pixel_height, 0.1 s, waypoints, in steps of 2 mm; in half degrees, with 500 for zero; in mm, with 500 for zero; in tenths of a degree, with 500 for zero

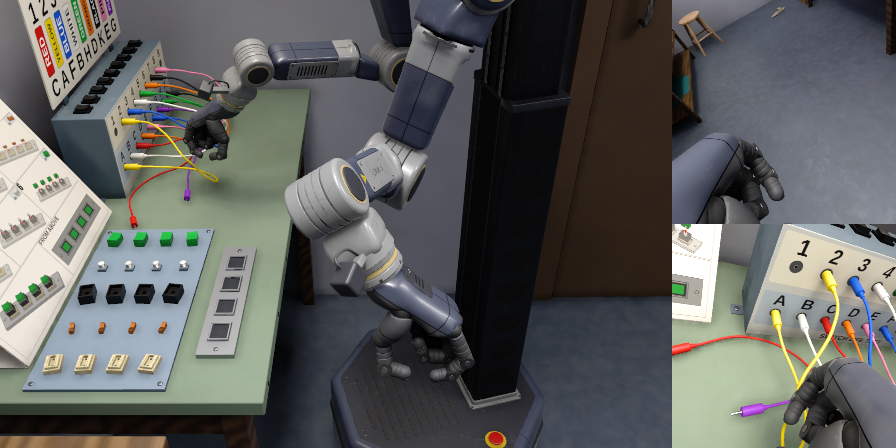R -289 660 1156, -7 97 -22, -85 6 53, 10, tips 17 29 106, 17 65 108, 6 44 74, -10 40 66, -22 39 59. L 72 576 492, -8 97 -22, -100 -7 6, 10, tips 18 -29 106, 18 -65 107, 6 -43 74, -10 -40 66, -22 -39 59. Base. Camera 1531, -2 58 81, 100 4 0

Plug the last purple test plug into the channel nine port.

R204180422500482501499t499500500i500500500m500500500r500500500l501501499 L418380478500500500501t500500500i500500500m500500500r500500500l501499498 B500500500
